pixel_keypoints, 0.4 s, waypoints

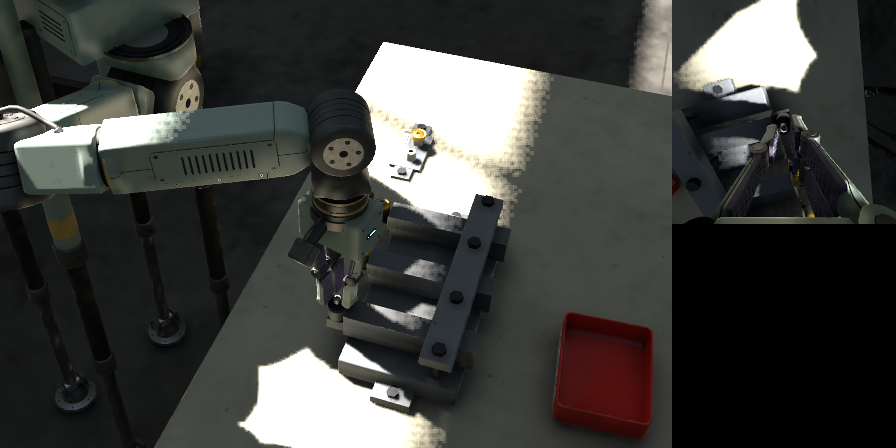R 5 80 1070, 0 71 70, -82 -40 41, 15. Base. Camera 895, 0 -72 -70

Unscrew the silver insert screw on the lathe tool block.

R503492500510601503497591497 B499500500
